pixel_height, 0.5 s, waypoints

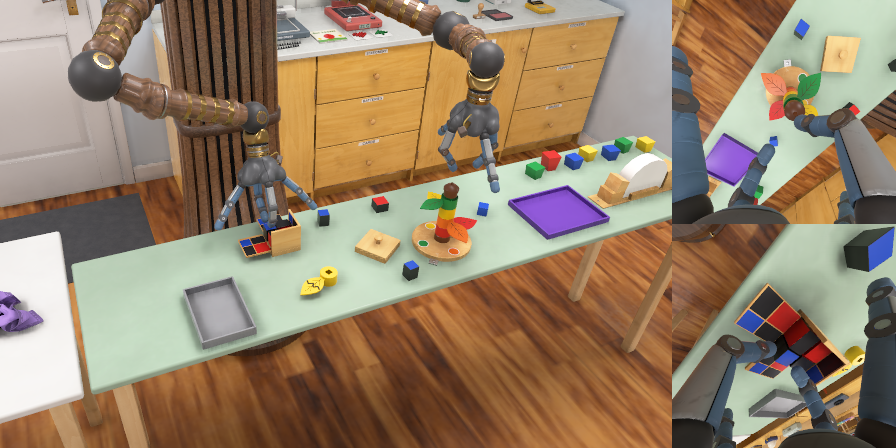R -147 1011 1331, 14 93 -35, 38 -37 -85, 37, tips 0 -28 178, 137 0 165, 0 28 179, -137 0 165. L 373 814 1340, 0 100 -1, -95 0 -31, 47, tips 0 33 179, 146 0 157, 0 -33 178, -146 0 157. Base. Camera 1080, 3 61 79, 100 -4 0

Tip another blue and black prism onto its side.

R267217075500500500503t500498501i508500493m500502500r492500493 L464163266500500500499t500500500i500500500m500500500r500500500 B500500500
